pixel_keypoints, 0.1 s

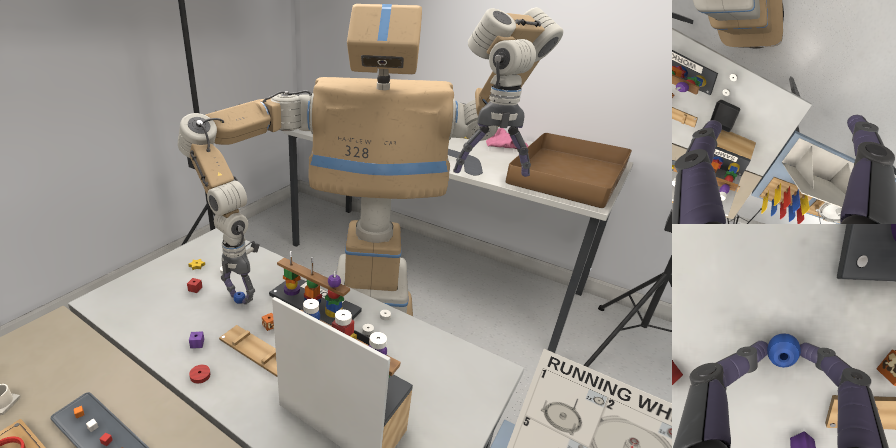R -269 202 1283, -1 87 49, 80 30 -52, 29, tips 0 -23 145, 0 23 146. L 346 -123 1023, -2 88 47, 100 6 -8, 126, tips 0 75 146, 0 -74 147. Base. Camera 1630, 1 -87 -49

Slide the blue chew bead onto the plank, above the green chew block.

R399549497399599494407606500t500509497i500487496 L663337500 B500500500
